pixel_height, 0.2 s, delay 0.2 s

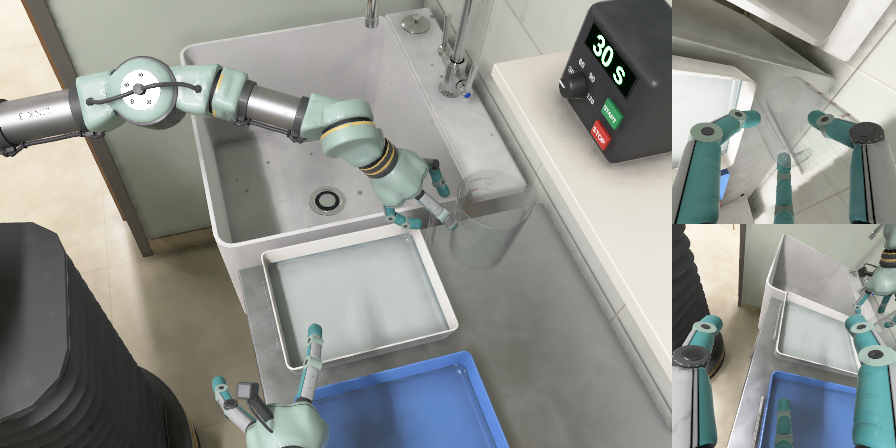R -58 795 296, -12 54 83, 99 8 10, 142, tips 0 -82 147, 71 41 147, -71 41 147. L 174 835 600, 63 77 -4, 34 -23 91, 62, tips 0 39 147, 33 -19 147, -34 -20 146. Camera 1255, 1 82 57, 100 -1 0

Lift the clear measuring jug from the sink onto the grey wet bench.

R282381460500500500500 L415200450500500495518t500509500i508495500m492495500
